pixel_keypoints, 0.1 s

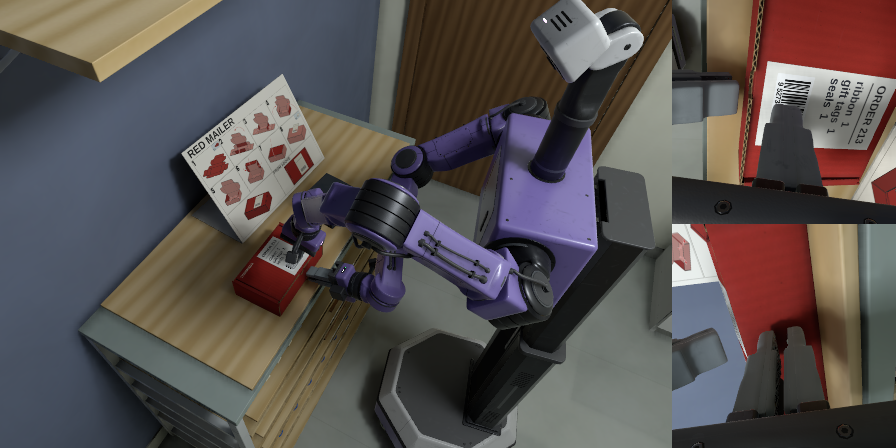R -58 130 1207, -83 -14 53, 28 73 63, 8. L -97 79 1180, -20 54 81, -86 -50 12, 0. Base. Camera 1927, 2 -64 -77

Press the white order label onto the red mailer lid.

R519581493477560491482574496 L467508485457542486463548486 B500500500
